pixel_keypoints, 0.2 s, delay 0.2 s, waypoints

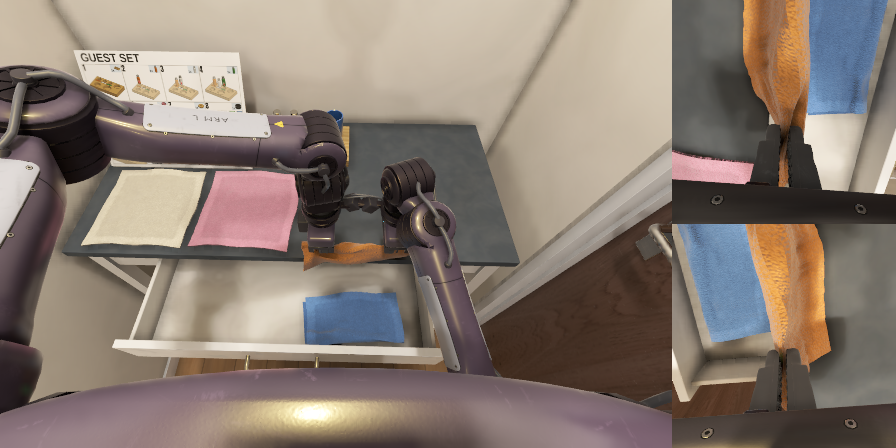R 114 47 658, 1 54 84, 3 -84 54, 4. L -26 46 660, 0 53 85, -3 85 -53, 6. Base. Head 0 57. Camera 1485, 0 -54 -84

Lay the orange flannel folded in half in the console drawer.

R558513547550560543549549537 L485511550487562540487543544 B500500500 E503499
